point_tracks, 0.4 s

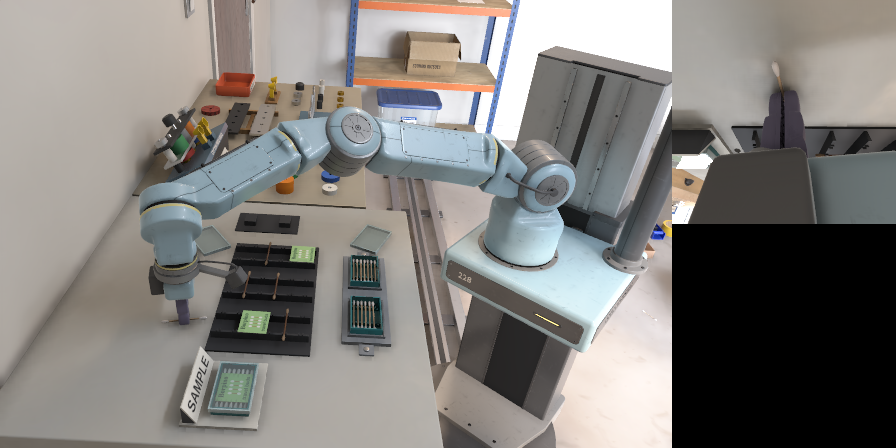R -249 149 899, -5 84 54, -20 -54 82, 1. Camera 639, 5 -84 -54
0: (175.0, 254.7, 0.834)
1: (182.7, 318.5, 0.890)
2: (183.1, 309.8, 0.908)

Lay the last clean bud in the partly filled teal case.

0: (174.6, 251.5, 0.831)
1: (182.4, 315.4, 0.888)
2: (182.6, 307.2, 0.904)
